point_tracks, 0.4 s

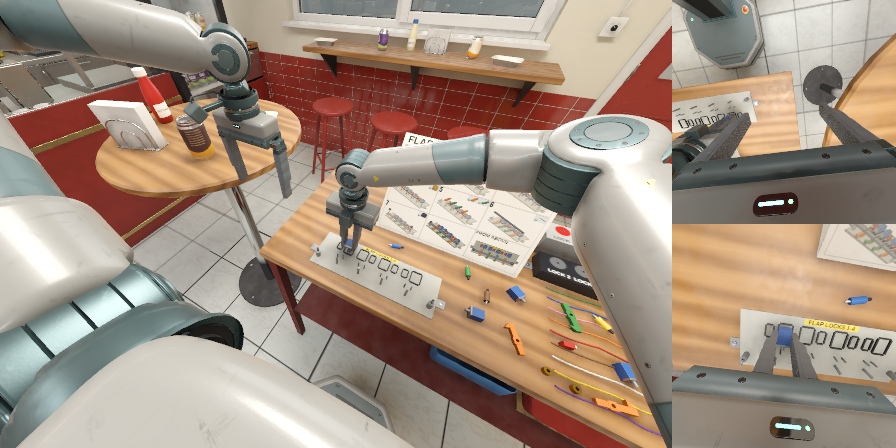R 40 59 665, -1 67 75, 88 36 -31, 23. L -177 -101 552, 0 67 74, -88 -35 32, 128. Base. Camera 574, 0 -67 -75
0: (350.9, 214.9, 0.576)
1: (342.1, 240.2, 0.672)
2: (355.1, 245.7, 0.658)
10: (249.2, 135.6, 0.463)
11: (240.7, 173.7, 0.576)
12: (287.4, 191.5, 0.529)
base: (0.000, 0.000, 0.000)

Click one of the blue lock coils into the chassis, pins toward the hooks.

0: (351.5, 216.5, 0.578)
1: (346.4, 242.7, 0.671)
2: (352.4, 245.3, 0.665)
10: (249.3, 135.6, 0.463)
11: (240.8, 173.7, 0.576)
12: (287.5, 191.6, 0.529)
